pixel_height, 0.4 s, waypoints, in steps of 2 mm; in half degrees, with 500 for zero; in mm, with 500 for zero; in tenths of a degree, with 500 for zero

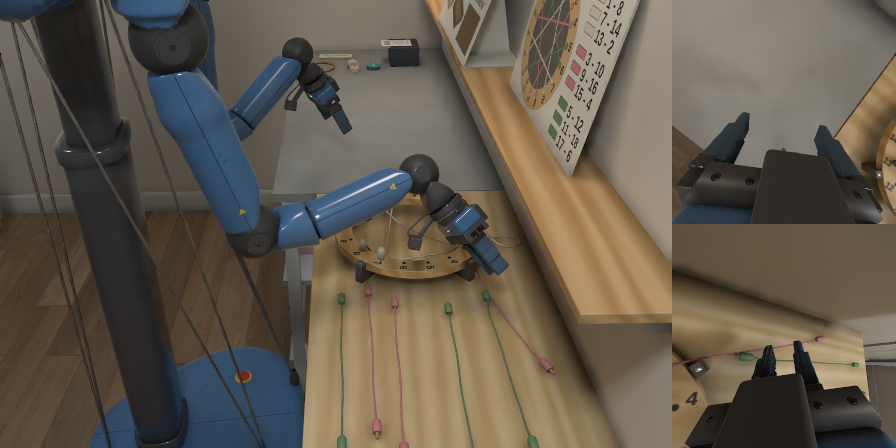R 281 716 984, 63 70 -34, 20 -57 -80, 28. L -14 675 1588, 40 89 24, 47 3 -88, 94. Base. Camera 1578, -1 53 85, 100 2 0

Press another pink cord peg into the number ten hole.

R514283431450473528500 L335120452 B500500500
